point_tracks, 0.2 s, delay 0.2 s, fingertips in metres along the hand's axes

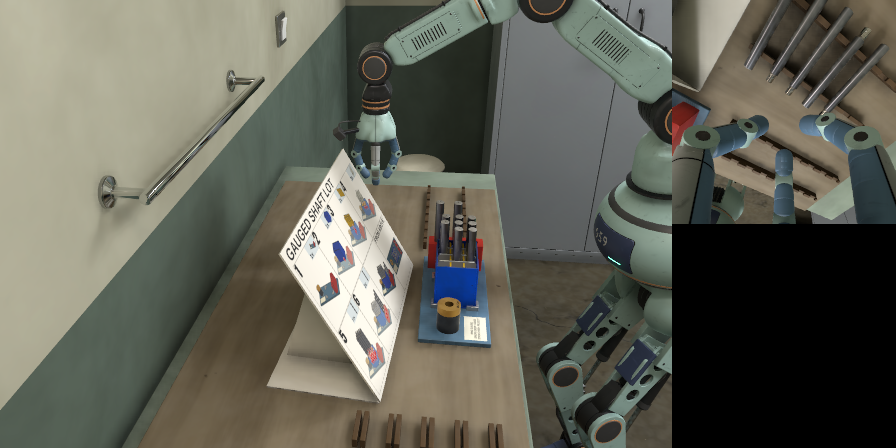R 91 -112 1429, 3 88 48, 8 -48 87, 34, tips 0 -25 146, 22 13 147, -22 13 147. Base. Camera 750, -3 -88 -47
0: (374.9, 122.8, 1.371)
1: (374.8, 178.4, 1.405)
2: (375.3, 168.5, 1.453)
3 thumb: (0.000, -0.025, 0.146)
4 index: (0.022, 0.013, 0.147)
5 middle: (-0.022, 0.013, 0.147)
base: (0.000, 0.000, 0.000)

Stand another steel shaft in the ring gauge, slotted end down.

0: (348.6, 131.4, 1.473)
1: (348.2, 183.2, 1.506)
2: (351.0, 173.9, 1.553)
3 thumb: (0.000, -0.025, 0.147)
4 index: (0.021, 0.012, 0.147)
